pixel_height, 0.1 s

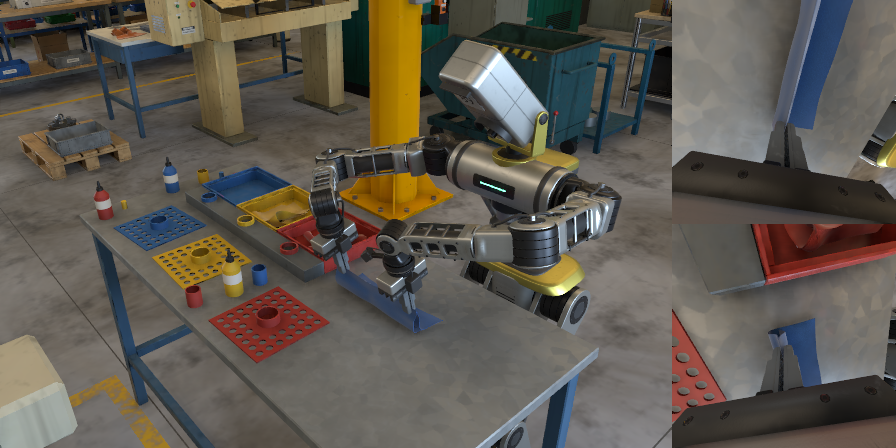R -13 837 1323, 19 97 15, 75 -25 62, 3. L 135 835 1142, 18 97 16, 75 -24 62, 3. Base. Camera 904, -2 47 88, 100 4 0

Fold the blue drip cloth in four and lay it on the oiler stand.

R337273053506500494501 L403314054506500493500
